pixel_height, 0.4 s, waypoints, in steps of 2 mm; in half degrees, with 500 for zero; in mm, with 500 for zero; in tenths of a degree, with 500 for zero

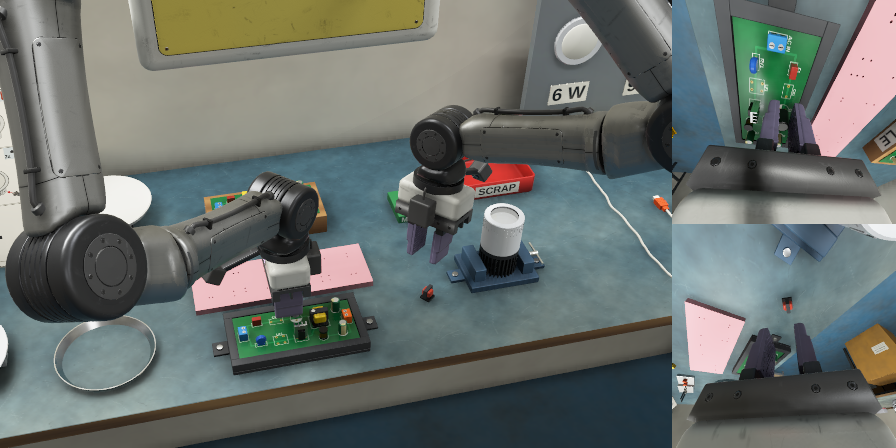R 131 787 901, -8 98 -16, 81 -3 -58, 27. L -71 830 832, 0 100 0, -23 0 97, 15. Base. Camera 1703, 0 64 77, 100 0 0

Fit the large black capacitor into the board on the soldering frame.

R432270436517504491500 L286302436500500500486 B500500500
